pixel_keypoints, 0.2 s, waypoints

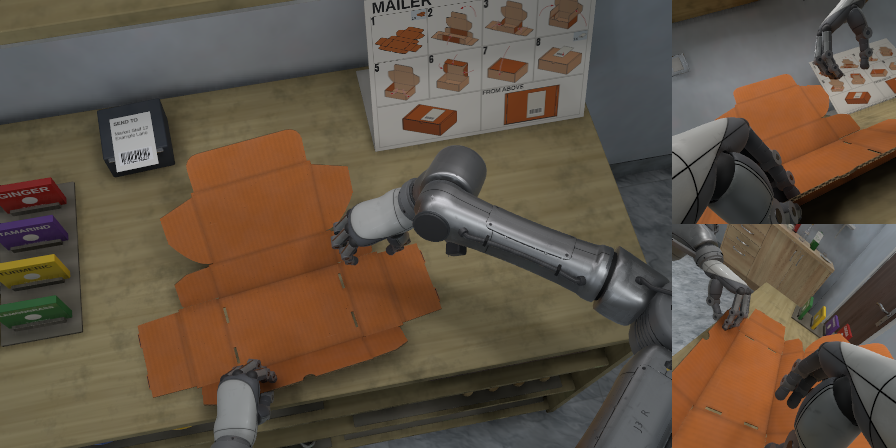R 58 45 1227, 1 40 92, -99 10 -4, 45, tips 14 20 134, 25 82 135, 6 82 135, -11 83 131. L -113 256 1261, 26 -14 96, 19 98 9, 0, tips 16 -35 133, 23 -48 132, 8 -51 132, -11 -51 131. Base. Camera 1298, 0 -41 -91

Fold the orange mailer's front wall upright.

R488546528510581526468590525t500500500i500498499m500500500r500500500 L403766503432738502430721502t493473489i498511494m498508496r501503498 B500499500
